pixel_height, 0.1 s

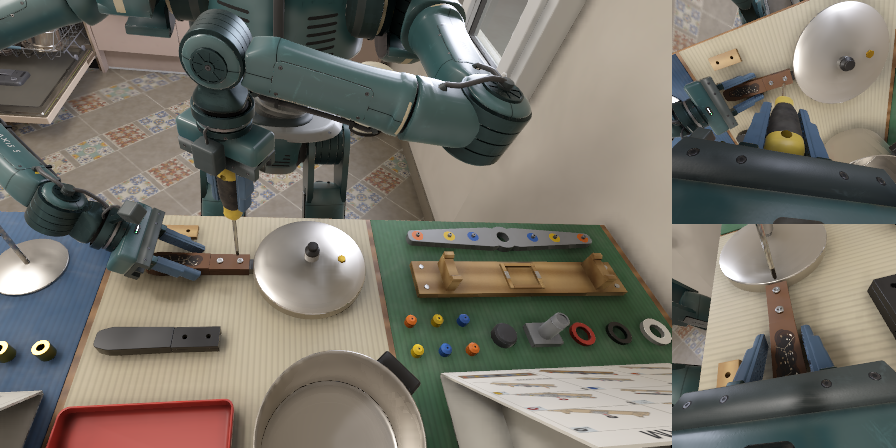R -171 565 381, 80 59 6, 8 0 -100, 43. L -96 398 383, -1 100 0, 90 1 -43, 32. Base. Camera 584, 10 75 65, 99 -13 0

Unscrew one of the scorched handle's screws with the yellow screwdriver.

R193260019500500500460 L231195186500533499468 B500500500
